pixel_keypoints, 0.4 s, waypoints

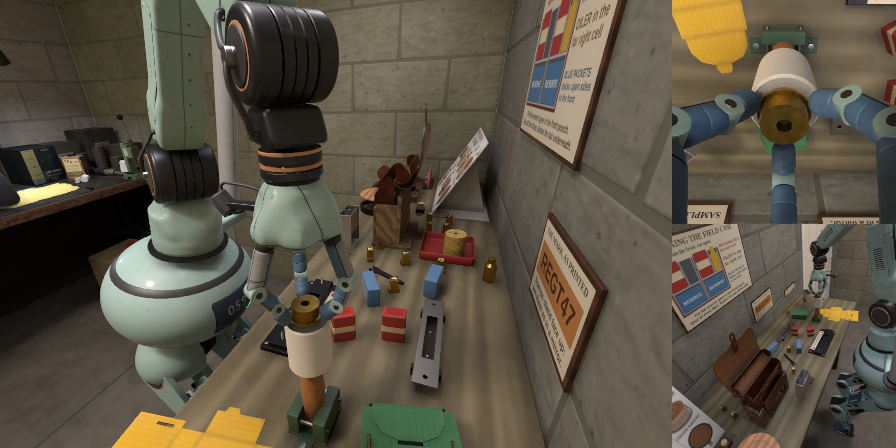R -37 91 356, 4 91 40, 77 -28 58, 38, tips 0 -27 147, 24 14 147, -24 13 147. Base. Camera 430, -3 -92 -40

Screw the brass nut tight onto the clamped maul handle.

R459470501465636484470597512t500505500i496498500m505497500 B500500500
